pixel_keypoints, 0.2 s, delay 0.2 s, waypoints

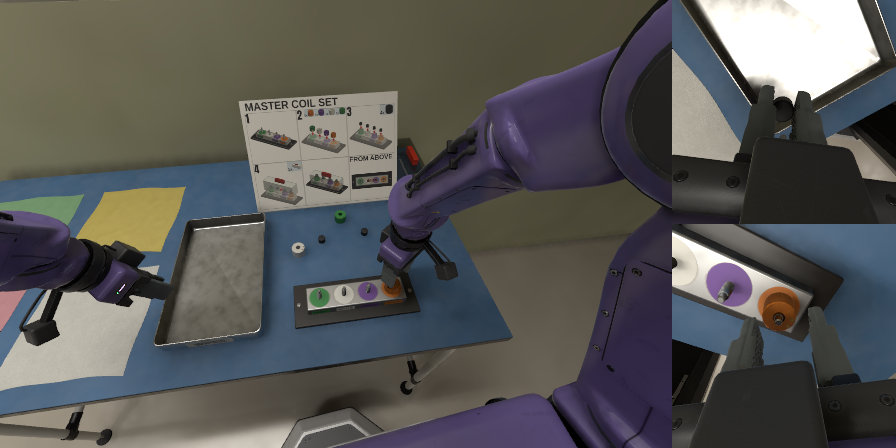R 126 102 579, 0 64 77, 72 -53 44, 42. L -317 113 491, 17 41 90, 84 41 -35, 18. Base. Head -12 50. Camera 603, 0 -64 -77

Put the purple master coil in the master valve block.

R575469569556539553570510563 L260567500326597507319588494 B500500500
